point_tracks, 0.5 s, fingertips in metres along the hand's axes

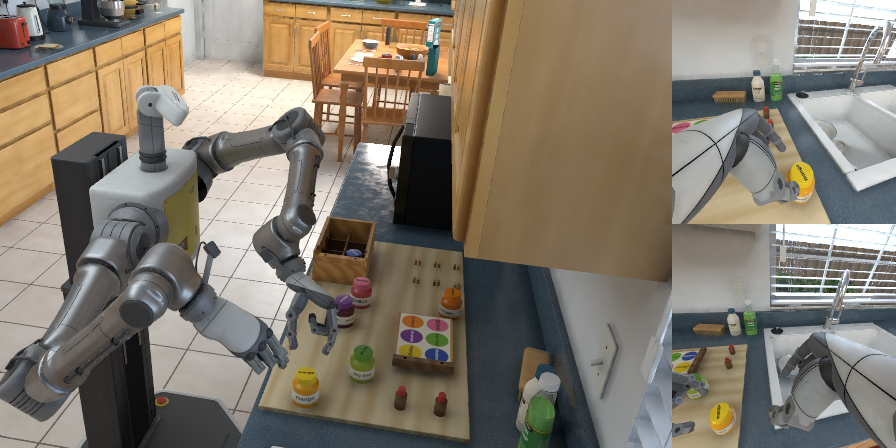R -118 222 1067, 26 61 75, 79 31 -52, 31, tips 13 18 134, 17 83 135, 7 47 81, -11 43 72. L -52 243 1256, -14 98 -16, -99 -12 12, 31, tips 13 -18 134, 16 -83 135, 7 -47 80, -11 -43 71. Base. Camera 907, 6 -89 -45
0: (239.2, 318.5, 0.977)
1: (254.5, 347.1, 1.081)
2: (276.7, 359.8, 1.054)
3 thumb: (0.013, 0.018, 0.134)
4 index: (0.017, 0.083, 0.135)
5 middle: (0.007, 0.047, 0.081)
6 ring: (-0.011, 0.043, 0.072)
10: (318.0, 284.7, 1.275)
11: (296.7, 342.3, 1.259)
12: (321.9, 346.1, 1.253)
13 thumb: (0.013, -0.018, 0.134)
14 index: (0.016, -0.083, 0.135)
15 middle: (0.007, -0.047, 0.080)
16 ring: (-0.011, -0.043, 0.071)
base: (0.000, 0.000, 0.000)

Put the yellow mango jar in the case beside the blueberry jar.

0: (239.4, 318.9, 0.977)
1: (254.7, 347.4, 1.080)
2: (276.8, 360.1, 1.054)
5 middle: (0.007, 0.046, 0.080)
10: (314.9, 309.6, 1.267)
11: (293.4, 367.8, 1.251)
12: (318.8, 371.7, 1.245)
16 ring: (-0.011, -0.044, 0.071)
